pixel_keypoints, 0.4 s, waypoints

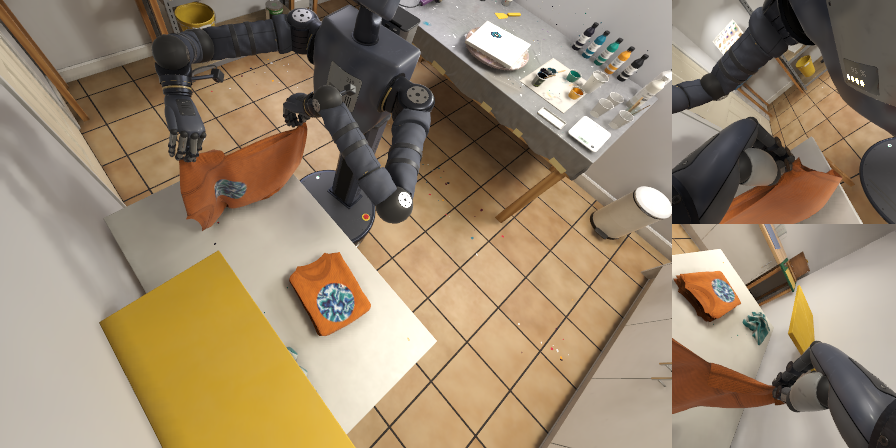R -361 -168 750, -38 71 60, 61 68 -42, 0, tips 16 40 125, 23 51 126, 7 50 126, -12 47 122, -27 49 110. L -112 -325 962, -20 36 91, 61 77 -18, 0, tips 14 -46 124, 22 -54 127, 3 -50 127, -12 -47 122, -28 -49 110. Base. Camera 1040, 13 -44 -89

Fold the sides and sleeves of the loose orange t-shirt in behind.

R369358531361417528366427524t504540477i495475488m498488493r500500500l500500500 L473323524472368519466358521t507465478i497526488m502514492r500499500l501500500 B500500499
